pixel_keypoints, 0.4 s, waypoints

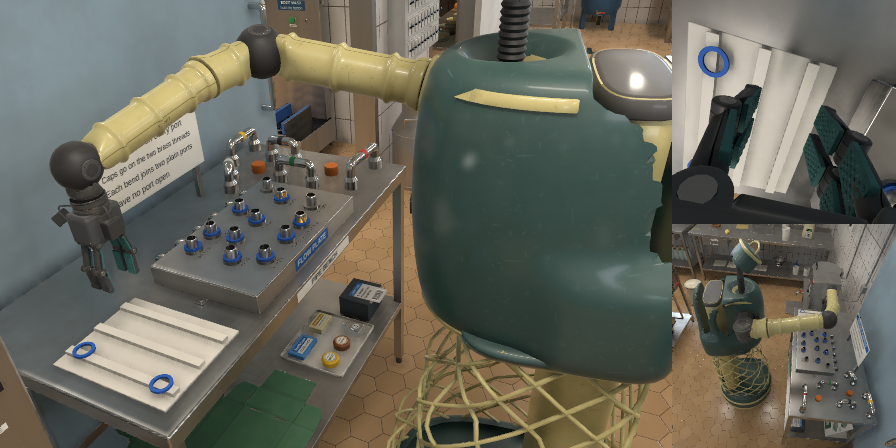R -433 96 1102, 8 85 51, 46 -49 74, 53. Base. Camera 750, -6 -86 -51

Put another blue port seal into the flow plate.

R219539445224636446255602449 B500500500
